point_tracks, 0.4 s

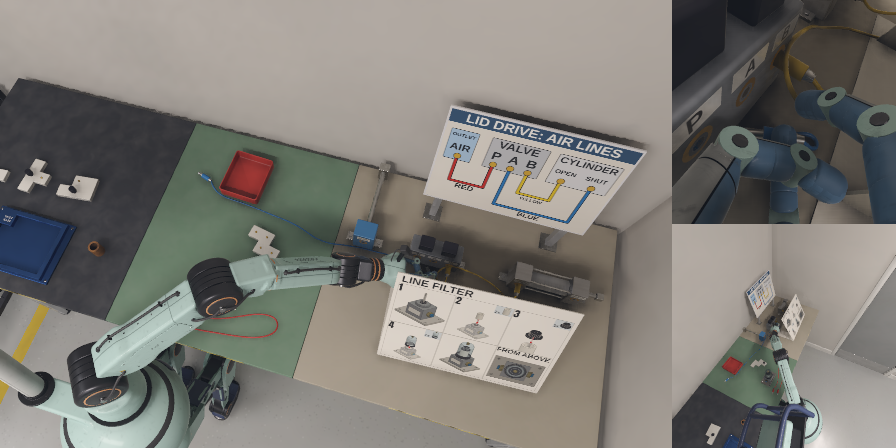R 254 130 1419, 93 6 36, 1 98 -19, 25, tips 0 28 103, 15 9 146, -14 8 147. Base. Camera 1408, 0 -38 -92
0: (388.8, 269.0, 1.376)
1: (427.7, 262.2, 1.423)
2: (428.3, 278.7, 1.415)
3: (0.000, 0.028, 0.103)
4: (0.015, 0.009, 0.146)
5: (-0.014, 0.008, 0.147)
base: (0.000, 0.000, 0.000)

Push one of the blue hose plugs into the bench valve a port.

0: (381.7, 268.1, 1.365)
1: (420.4, 261.1, 1.416)
2: (421.2, 277.9, 1.407)
4: (0.015, 0.009, 0.147)
5: (-0.015, 0.009, 0.147)
